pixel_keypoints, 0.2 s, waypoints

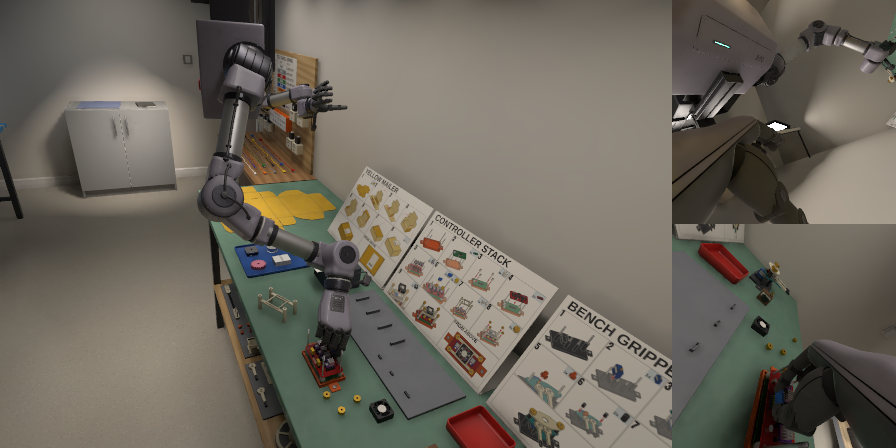R -9 298 931, -27 91 32, 16 37 -91, 4, tips 13 33 124, 22 59 126, 5 45 63, -12 43 55, -28 41 51. L 4 -436 1407, 88 9 -46, 46 4 89, 96, tips 15 12 123, 26 -105 124, 5 -106 125, -16 -106 122, -40 -102 103. Base. Camera 727, 7 -89 -44

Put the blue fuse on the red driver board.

R508624503494683500495690507t507524490i498476489m500500500r500500500l500500500 L472320500t500500500i500500500m500500500 B500500500
